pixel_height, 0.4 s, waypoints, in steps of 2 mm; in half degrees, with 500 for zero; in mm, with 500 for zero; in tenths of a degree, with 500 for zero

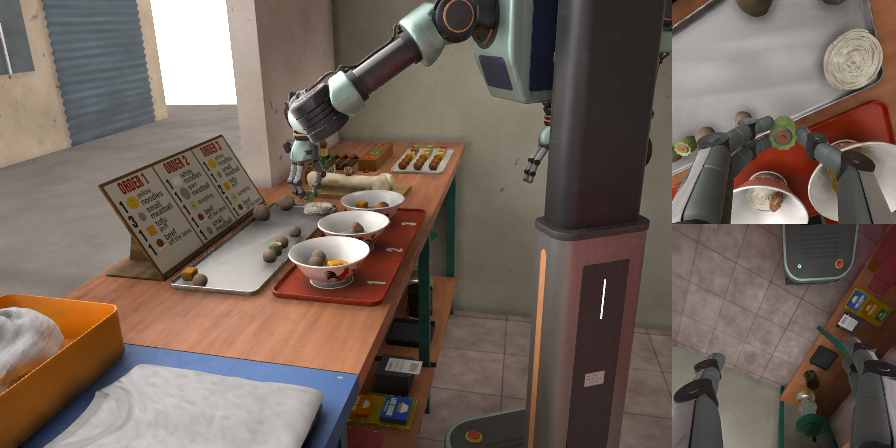R 609 463 1650, 0 100 0, -98 0 -22, 126, tips 0 -75 146, 12 74 147, -12 74 147. L -97 436 1504, 0 100 0, 73 0 69, 22, tips 0 20 145, 12 -19 146, -12 -18 146. Base. Camera 1380, -2 33 94, 100 5 0

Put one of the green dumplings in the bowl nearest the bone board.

L343186478500510499485t500496499i500503499m500502499 B500500500
